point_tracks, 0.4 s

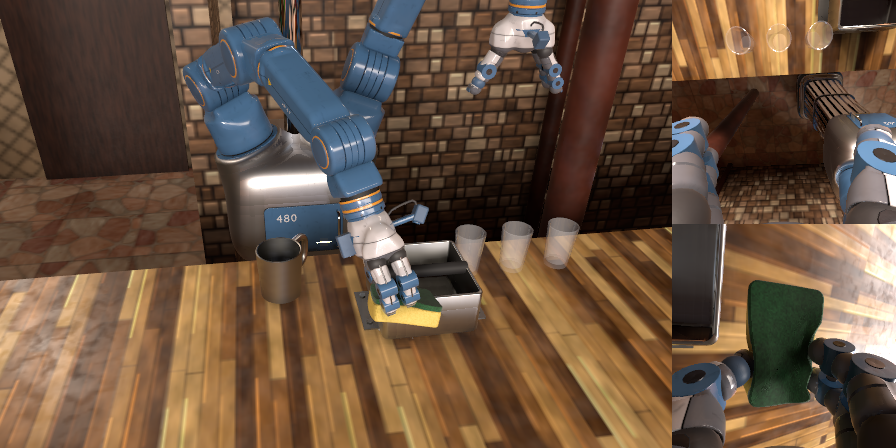R 77 96 820, 31 94 15, 22 8 -97, 38, tips 0 -32 116, 15 28 118, -16 30 118. L 316 -252 1018, 0 86 52, -99 7 -12, 115, tips 0 72 116, 15 -71 117, -15 -71 117. Camera 640, 0 -86 -51
0: (363.6, 211.0, 0.802)
1: (383.3, 286.6, 0.848)
2: (396.1, 294.5, 0.791)
3: (0.000, -0.032, 0.116)
4: (0.015, 0.028, 0.118)
5: (-0.016, 0.030, 0.118)
10: (525.4, 9.3, 0.956)
11: (477.3, 82.2, 1.010)
12: (549.8, 78.8, 1.026)
13: (0.000, 0.072, 0.116)
14: (0.015, -0.071, 0.117)
15: (-0.015, -0.071, 0.117)

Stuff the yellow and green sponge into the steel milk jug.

0: (396.8, 186.8, 0.829)
1: (399.5, 271.3, 0.833)
2: (404.7, 269.3, 0.790)
3: (0.000, -0.026, 0.114)
4: (0.015, 0.025, 0.117)
5: (-0.015, 0.025, 0.116)
10: (525.8, 9.2, 0.957)
11: (477.6, 82.1, 1.010)
12: (550.2, 78.8, 1.027)
